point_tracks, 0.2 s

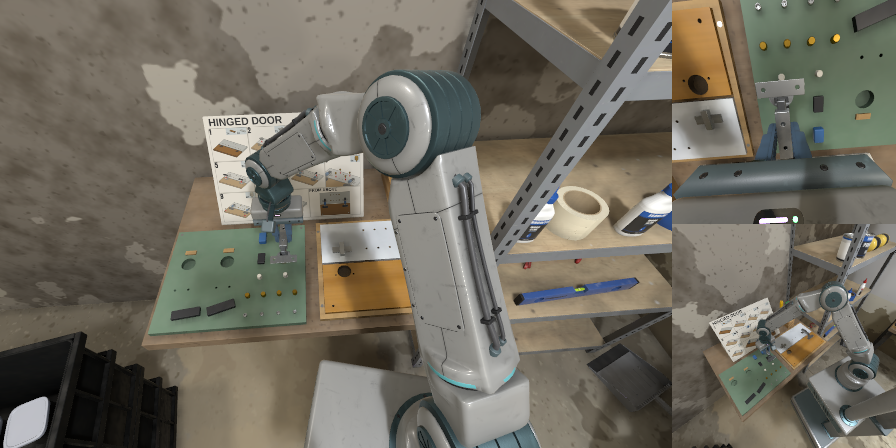R -131 31 765, 0 64 77, -100 6 -5, 19. Base. Camera 686, 0 -64 -77
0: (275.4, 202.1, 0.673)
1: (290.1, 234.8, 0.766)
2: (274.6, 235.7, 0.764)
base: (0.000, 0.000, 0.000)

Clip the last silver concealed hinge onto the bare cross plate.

0: (300.6, 202.7, 0.671)
1: (308.6, 235.7, 0.763)
2: (300.6, 236.2, 0.762)
